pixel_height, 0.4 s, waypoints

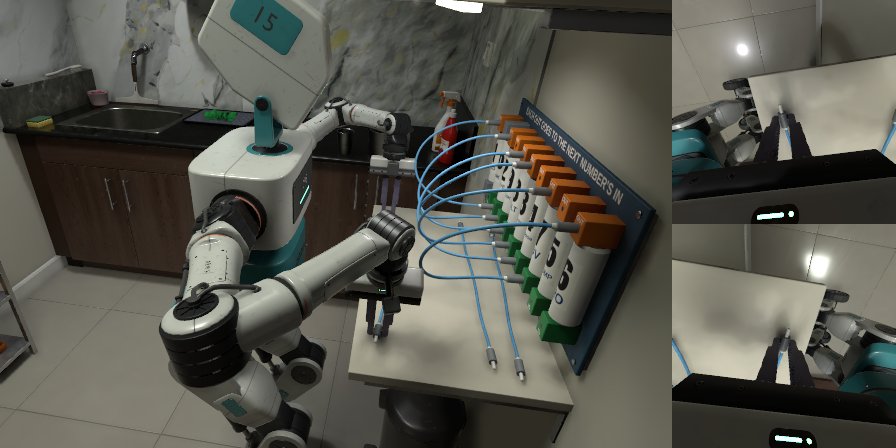R 106 566 615, 4 96 27, -99 0 14, 17. L 178 567 1103, -2 98 -18, 99 -1 -14, 17. Base. Camera 582, 2 48 88, 100 -4 0

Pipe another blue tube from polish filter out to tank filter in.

R374325016441500510500 L385212016552500493500 B500500500
